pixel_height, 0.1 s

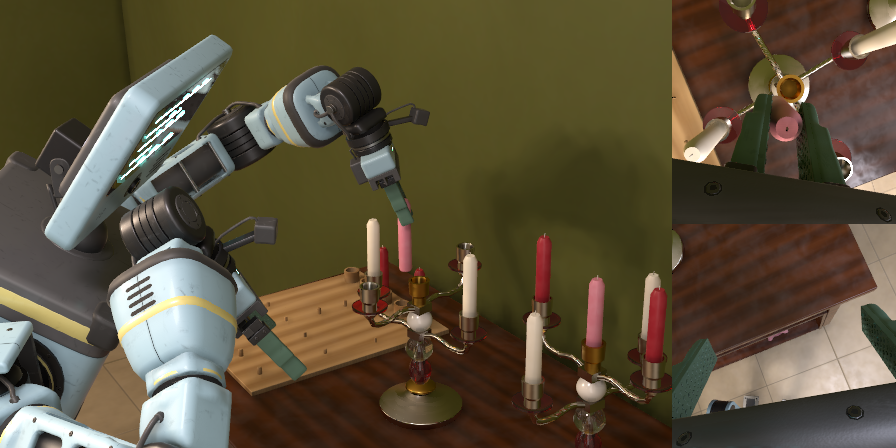R -93 574 1076, 54 82 20, 34 0 -94, 110. L 84 582 1510, 38 93 -1, -2 0 -100, 20. Base. Camera 928, -2 37 93, 100 4 0

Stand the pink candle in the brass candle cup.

R277343354 L411215344500500500492 B500500500
